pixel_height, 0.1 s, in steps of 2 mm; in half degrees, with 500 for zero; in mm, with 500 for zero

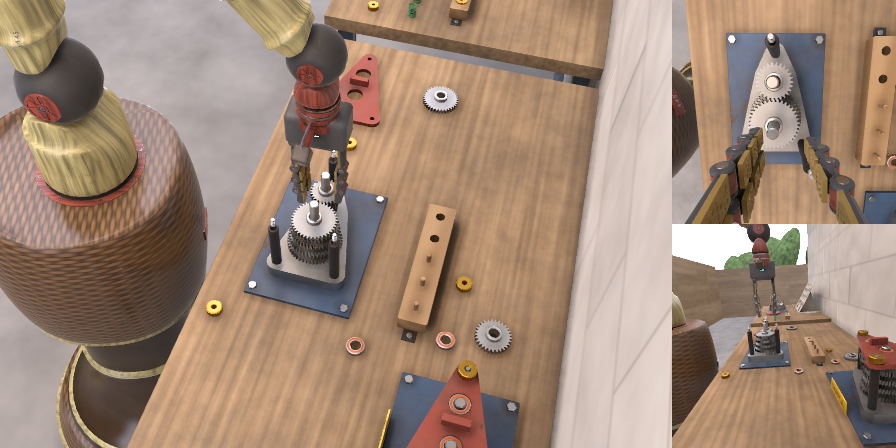R -23 984 797, 1 100 0, 97 -1 -24, 44. Camera 2018, 0 80 59, 100 0 0

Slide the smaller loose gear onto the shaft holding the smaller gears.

R349200517500501501500
